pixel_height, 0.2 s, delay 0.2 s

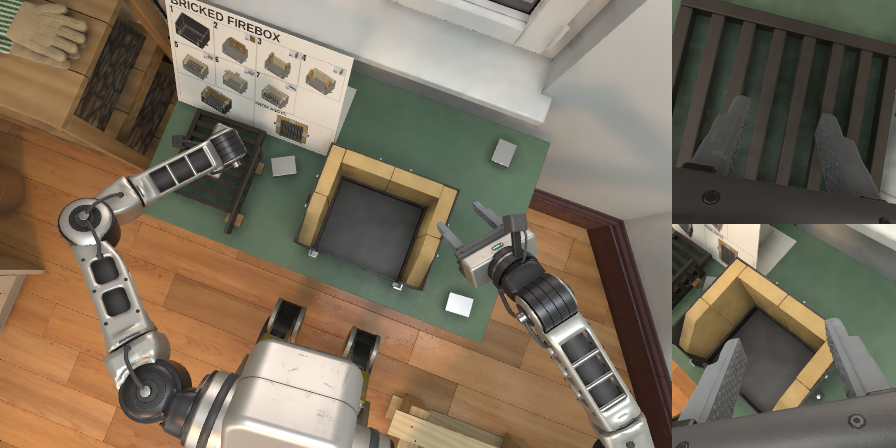R 204 791 85, -34 71 61, 87 0 49, 60. L -312 1101 275, -42 90 15, 35 1 93, 50. Base. Camera 1184, -1 100 10, 100 1 0

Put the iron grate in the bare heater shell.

R461219393 L213158035500500500500 B500500500
